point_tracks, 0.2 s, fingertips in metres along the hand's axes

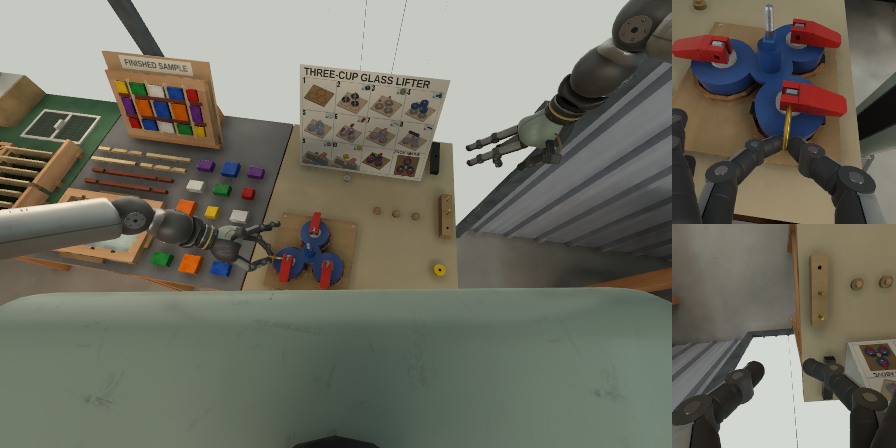R 427 -147 616, 0 42 91, -99 -15 7, 35, tips 0 -27 145, 23 102 129, 0 25 146, -23 103 129. L -188 87 693, 72 35 60, -8 90 -42, 2, tips 0 12 145, 23 -89 139, 0 -8 147, -23 -89 139. Base. Camera 723, 0 -42 -91
0: (548.3, 124.3, 0.507)
1: (522.2, 163.9, 0.614)
2: (499.0, 160.9, 0.618)
3 thumb: (0.000, -0.027, 0.145)
4 index: (0.023, 0.102, 0.129)
5 middle: (0.000, 0.025, 0.146)
6 ring: (-0.023, 0.103, 0.129)
10: (223.0, 241.3, 0.621)
11: (265.4, 258.5, 0.688)
12: (267.0, 250.9, 0.698)
13 thumb: (0.000, 0.012, 0.145)
14 index: (0.023, -0.089, 0.139)
15 middle: (0.000, -0.008, 0.147)
16 ring: (-0.023, -0.089, 0.139)
base: (0.000, 0.000, 0.000)

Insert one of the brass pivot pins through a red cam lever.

0: (548.4, 124.3, 0.507)
1: (522.3, 164.0, 0.614)
2: (499.0, 160.9, 0.618)
6 ring: (-0.023, 0.102, 0.129)
10: (225.1, 241.8, 0.621)
11: (267.3, 258.6, 0.689)
12: (268.8, 251.6, 0.697)
13 thumb: (0.000, 0.007, 0.143)
14 index: (0.023, -0.088, 0.139)
15 middle: (0.000, -0.001, 0.145)
16 ring: (-0.023, -0.088, 0.139)
